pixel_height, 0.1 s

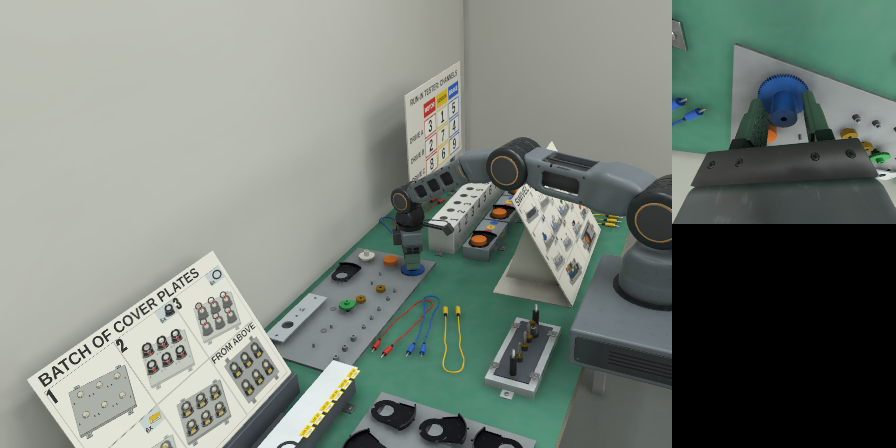R 120 837 1447, 0 100 -1, -1 -1 -100, 44. Base. Camera 878, -5 44 90, 99 11 0

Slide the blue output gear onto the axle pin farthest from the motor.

R411259041500500500473
